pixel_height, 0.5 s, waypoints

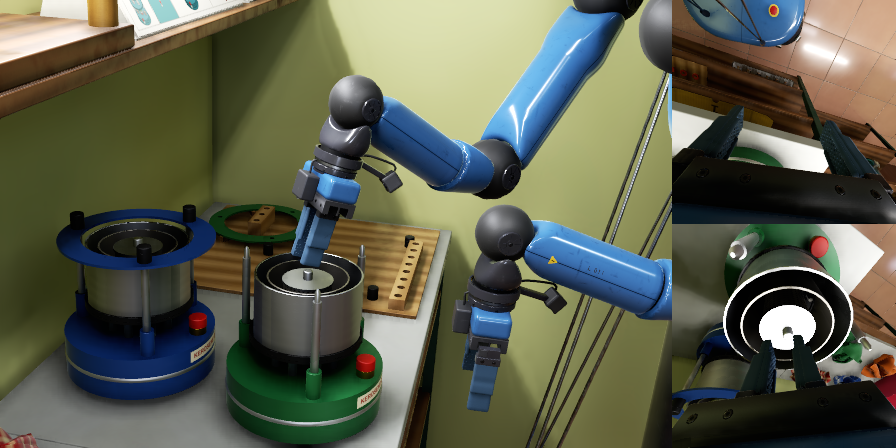R -18 474 1109, -26 96 -12, 41 0 -91, 24. L 225 619 1021, -6 100 0, -8 0 -100, 94. Base. Camera 719, 2 36 93, 100 -5 0

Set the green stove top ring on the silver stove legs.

R302218255499535507500 L475380100 B500500500
